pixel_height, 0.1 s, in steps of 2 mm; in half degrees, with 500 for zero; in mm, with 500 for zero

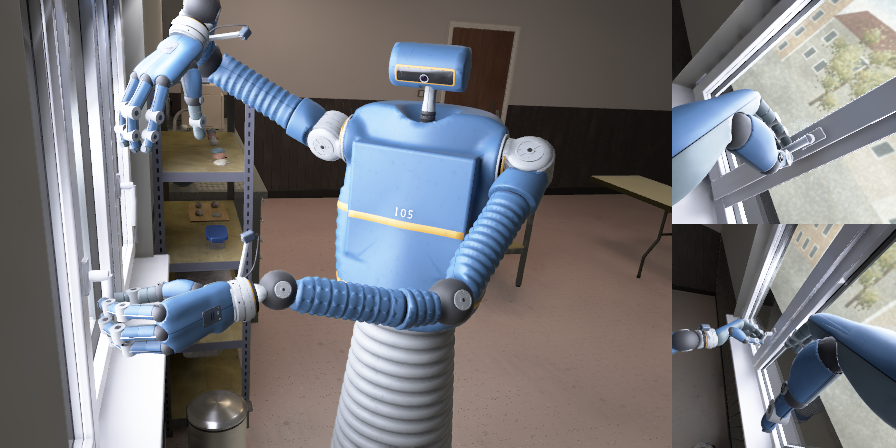R -346 248 1241, 0 100 0, -43 0 -90, 154, tips 26 -17 196, 37 167 199, 7 168 200, -22 168 194. L -386 521 955, -98 9 20, 19 -7 98, 10, tips 26 -55 198, 37 -91 199, 7 -92 199, -22 -90 194. Camera 1881, 2 33 94, 100 -7 0

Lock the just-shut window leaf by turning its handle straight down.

R172135817t500500500 L113303680500502501490t501496499i500501500m500501500r500501500
